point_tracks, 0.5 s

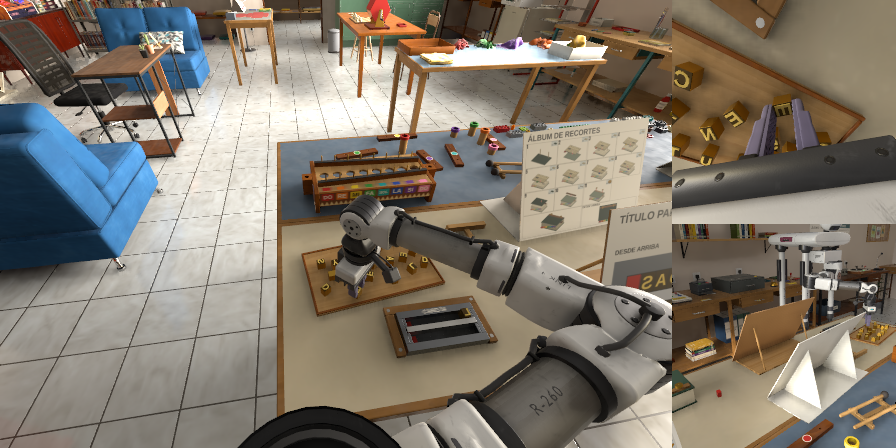R 48 149 666, 0 72 69, -56 57 -60, 20. Base. Head -8 43. Camera 601, 0 -73 -69
0: (358.3, 253.4, 0.583)
1: (359.9, 280.6, 0.678)
2: (351.0, 292.7, 0.654)
base: (0.000, 0.000, 0.000)
head: (-0.141, 0.755)

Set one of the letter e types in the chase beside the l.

0: (361.2, 243.0, 0.561)
1: (360.2, 275.6, 0.650)
2: (355.7, 281.8, 0.638)
